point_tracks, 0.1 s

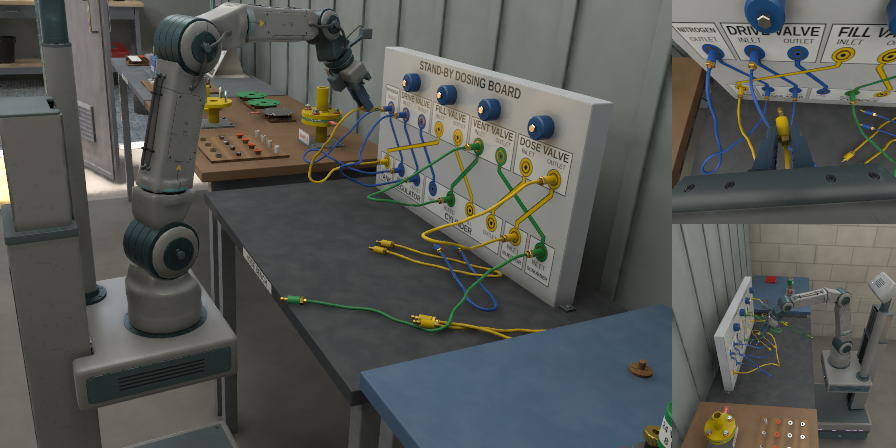R 70 -286 1556, 46 65 60, 53 34 -78, 15. Base. Camera 604, 4 -93 -37
0: (341.2, 63.5, 1.484)
1: (359.9, 102.2, 1.569)
2: (368.3, 105.0, 1.542)
base: (0.000, 0.000, 0.000)

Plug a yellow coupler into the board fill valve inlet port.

0: (358.1, 75.3, 1.461)
1: (380.8, 114.0, 1.537)
2: (385.3, 115.8, 1.521)
